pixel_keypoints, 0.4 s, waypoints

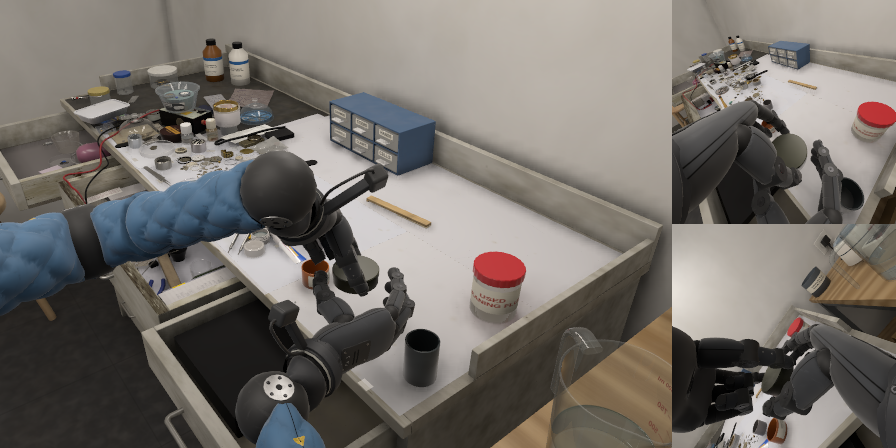R 28 74 742, -8 -52 85, 99 6 13, 76, tips 17 0 123, 28 93 125, 6 93 125, -17 93 121. L 21 55 738, 43 75 51, 21 46 -86, 35, tips 16 -10 124, 27 -80 125, 6 -44 64, -13 -42 57. Camera 567, -1 -85 -52

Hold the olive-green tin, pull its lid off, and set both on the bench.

R531687498491586501547591497t500514500i499489500m500487500r501488500 L473454500520576509511551492t503481498i499519497m500500500r500500501
